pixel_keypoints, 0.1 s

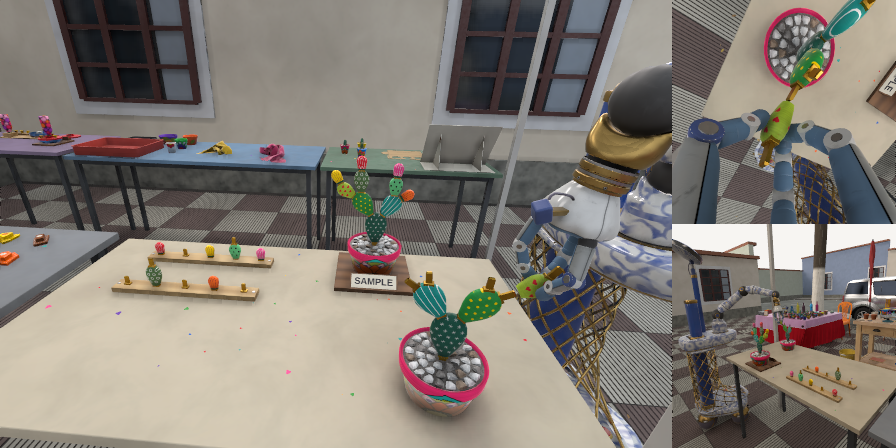R 289 81 480, -22 86 46, 6 -46 89, 11, tips 0 -24 146, 1 6 142, -8 4 147. Base. Camera 506, 2 -91 -41

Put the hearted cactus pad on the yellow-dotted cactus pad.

R741475504699590513692578494t501521490i490489491m515485488 B500500500
